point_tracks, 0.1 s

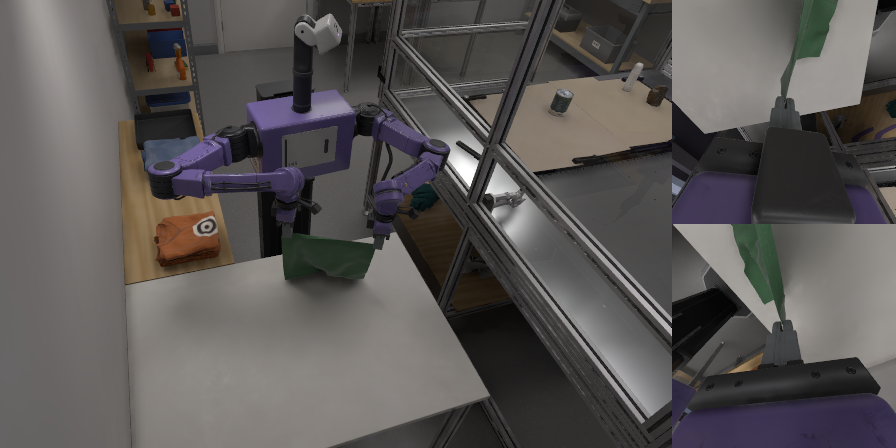R -151 27 1496, -7 71 70, -10 70 -71, 2. L 130 63 1488, -8 70 71, 11 -70 71, 2. Base. Camera 1329, 7 -71 -70
0: (286.6, 203.5, 1.412)
1: (287.1, 229.3, 1.504)
2: (285.9, 234.4, 1.489)
10: (382.8, 215.7, 1.404)
11: (377.3, 240.9, 1.496)
12: (377.0, 246.0, 1.481)
base: (0.000, 0.000, 0.000)

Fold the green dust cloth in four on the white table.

0: (285.2, 213.7, 1.411)
1: (285.6, 239.2, 1.503)
2: (284.5, 243.9, 1.489)
10: (381.5, 226.2, 1.403)
11: (376.2, 251.1, 1.495)
12: (375.9, 255.9, 1.481)
